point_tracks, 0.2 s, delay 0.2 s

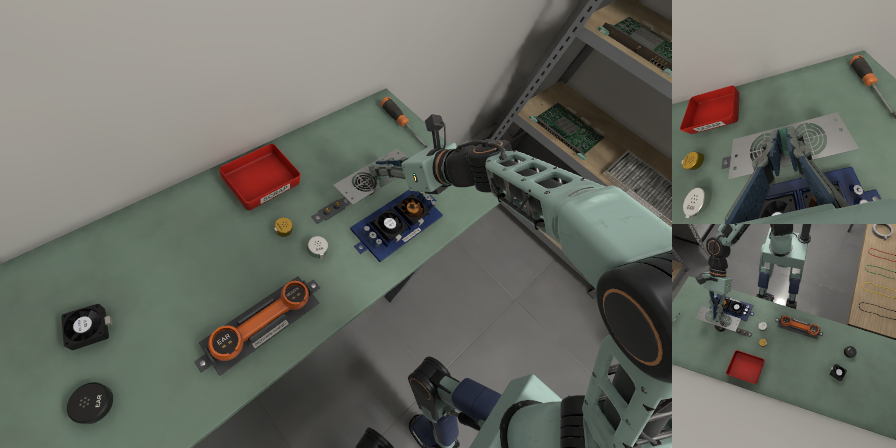R 100 -126 838, -55 -12 83, 76 -48 44, 11. Base. Camera 722, 15 -52 -84
0: (418.8, 166.3, 0.738)
1: (374.5, 169.7, 0.831)
2: (384.4, 163.9, 0.845)
base: (0.000, 0.000, 0.000)

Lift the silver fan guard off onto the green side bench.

0: (388.1, 142.9, 0.783)
1: (350.0, 144.5, 0.875)
2: (356.3, 141.1, 0.883)
